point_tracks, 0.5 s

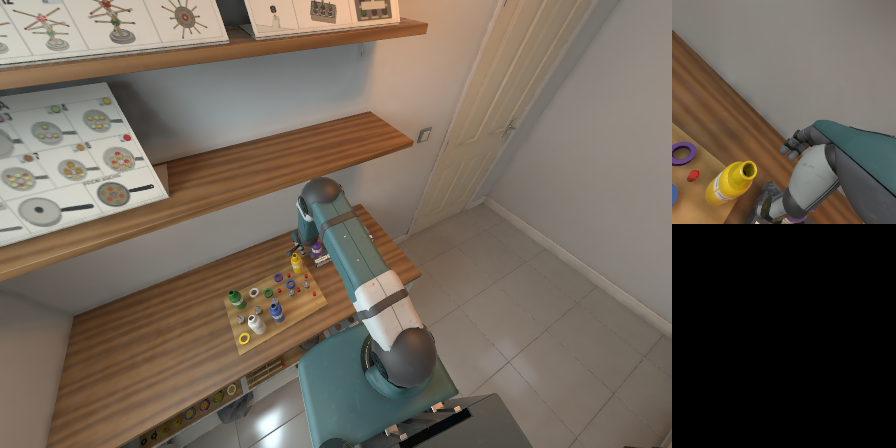R -173 112 1060, 0 64 76, -49 -67 56, 68, tips 15 5 124, 21 88 126, 4 88 126. Base. Camera 1059, 0 -65 -76
0: (295.0, 231.0, 0.968)
1: (302.3, 253.6, 1.035)
2: (294.9, 240.0, 1.085)
3: (0.015, 0.005, 0.124)
4: (0.021, 0.088, 0.126)
5: (0.004, 0.088, 0.126)
base: (0.000, 0.000, 0.000)

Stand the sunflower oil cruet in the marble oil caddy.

0: (289.2, 236.4, 0.962)
1: (297.3, 258.6, 1.029)
2: (289.3, 245.1, 1.078)
3: (0.015, 0.006, 0.124)
